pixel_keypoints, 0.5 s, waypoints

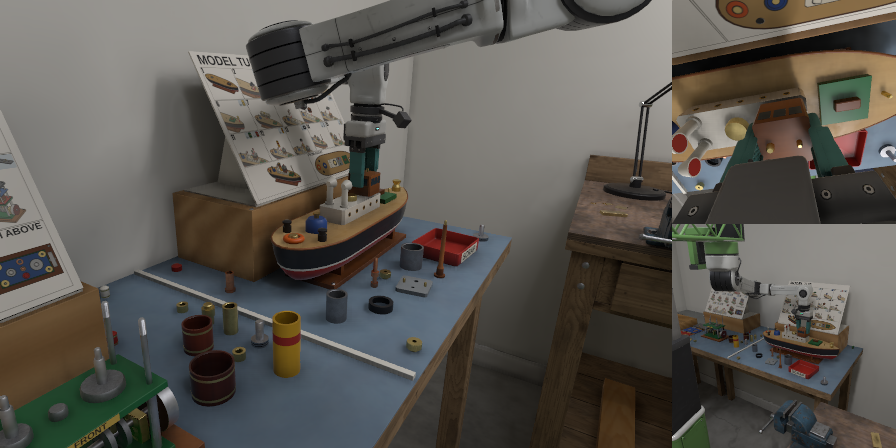R 59 -97 954, -3 95 32, 51 -26 82, 51. Base. Camera 376, 3 -95 -32

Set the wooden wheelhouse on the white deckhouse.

R529350502517439496535430507 B500500500
